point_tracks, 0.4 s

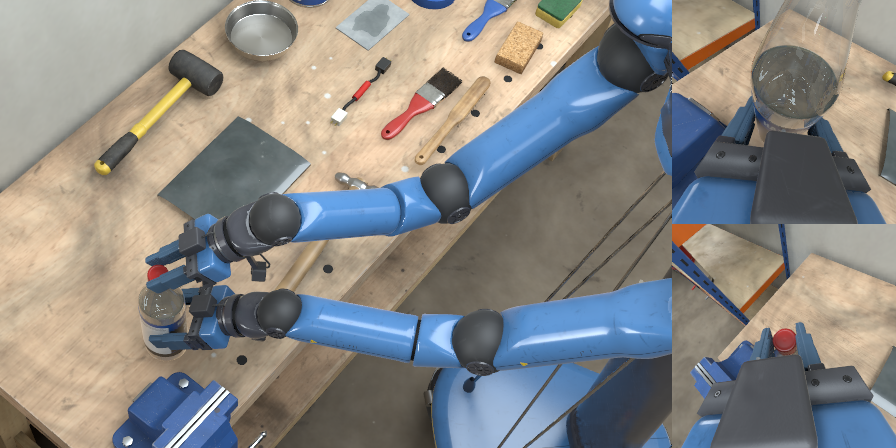R -277 76 1735, -84 37 40, -13 -84 52, 33. L -283 160 1867, -88 8 46, 20 -82 53, 71. Camera 2655, 8 -53 -84
0: (218.2, 243.9, 1.687)
1: (157.1, 287.2, 1.721)
2: (155.6, 257.3, 1.749)
10: (225.3, 315.5, 1.812)
11: (172.7, 295.2, 1.892)
12: (157.3, 342.8, 1.843)

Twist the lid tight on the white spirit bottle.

0: (216.7, 260.5, 1.673)
1: (154.9, 278.3, 1.731)
2: (158.0, 267.2, 1.741)
10: (224.9, 315.3, 1.812)
11: (171.9, 297.1, 1.890)
12: (157.7, 340.8, 1.846)
